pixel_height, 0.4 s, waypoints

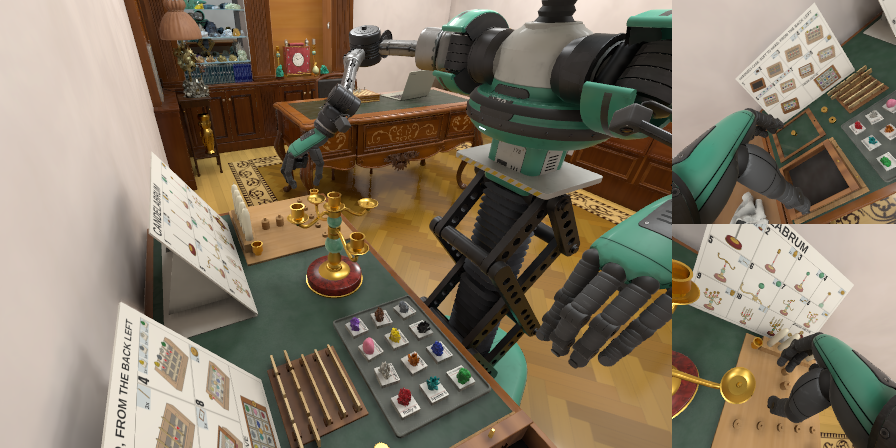R -80 377 803, 1 100 1, -99 1 -15, 42, tips 15 18 124, 24 76 125, 6 75 125, -10 40 66, -21 40 59. L 263 264 242, 0 100 -1, 91 0 40, 96, tips 15 12 123, 21 -106 124, 4 -106 125, -13 -107 122, -28 -104 102. Base. Camera 579, 0 53 85, 100 0 0

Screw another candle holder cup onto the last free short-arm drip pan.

R307180170500431498501t500500500i500500500m500500500r500500500l500500500 L591315315501500500500 B500500500
